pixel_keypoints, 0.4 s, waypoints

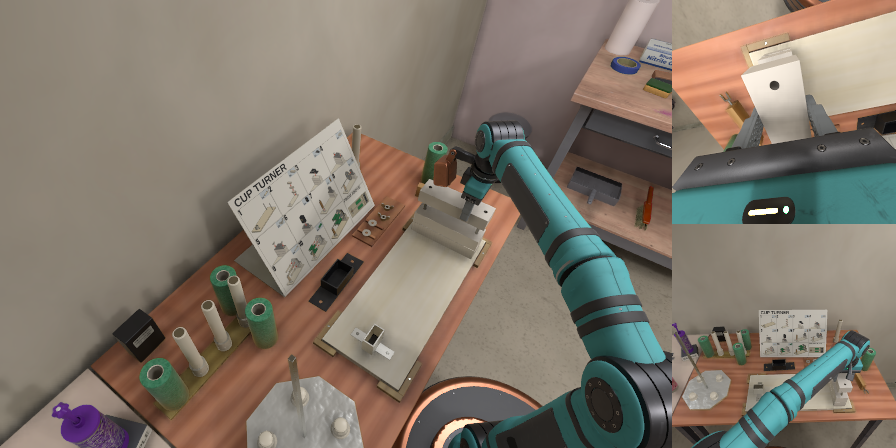R 350 -40 1075, -4 64 77, -58 61 -54, 56. Base. Camera 948, 2 -65 -76

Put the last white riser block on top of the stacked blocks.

R645429505637467502626490507 B500500500
